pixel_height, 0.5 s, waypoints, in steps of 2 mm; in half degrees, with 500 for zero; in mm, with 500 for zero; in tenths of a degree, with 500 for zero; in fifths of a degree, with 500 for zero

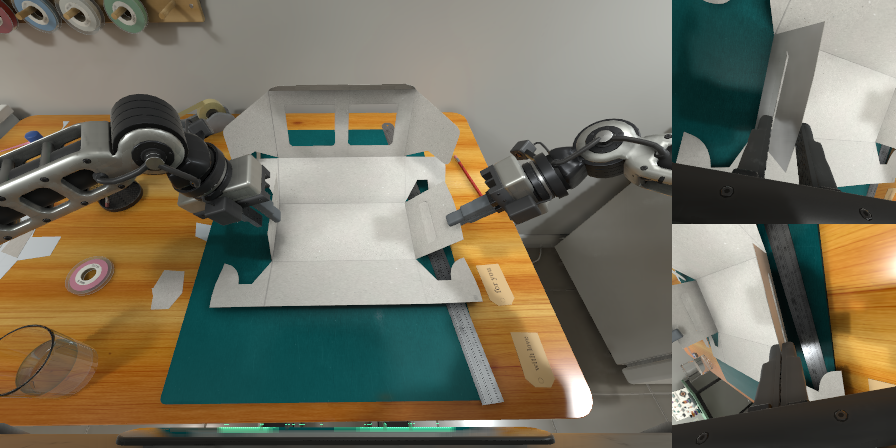R 205 396 292, -69 72 -1, 72 69 1, 0. L -116 374 282, 34 92 20, 94 -35 2, 24. Base. Head 0 54. Camera 1214, 0 81 58, 100 0 0

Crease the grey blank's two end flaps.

R455219409500500500500 L229224408499501453476 B500500500
